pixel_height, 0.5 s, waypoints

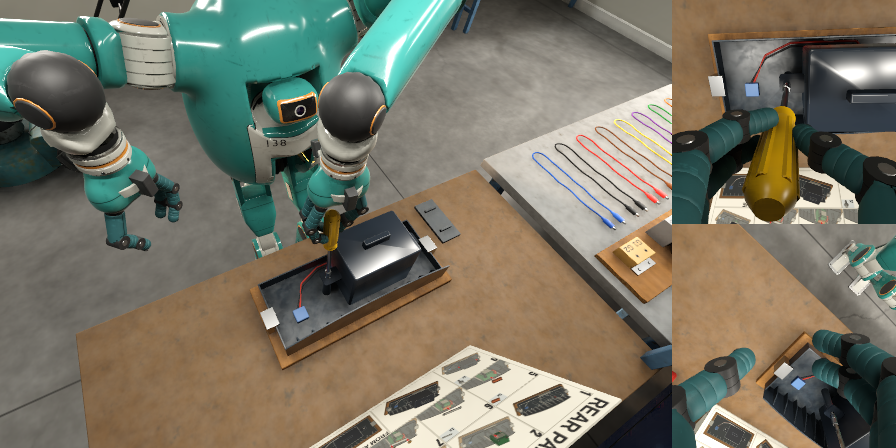R -252 447 281, 0 100 0, 30 0 95, 40, tips 0 -29 145, 12 28 147, -12 28 146. L 22 467 302, -4 100 -2, 92 5 39, 12, tips 0 13 143, 12 -12 145, -12 -19 146. Base. Camera 742, 5 83 55, 100 -6 0

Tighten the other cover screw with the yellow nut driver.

R154226295500500500499t500500500i500500500m500500500 L332228272500511500488t500477488i500513495m500527487 B500500500
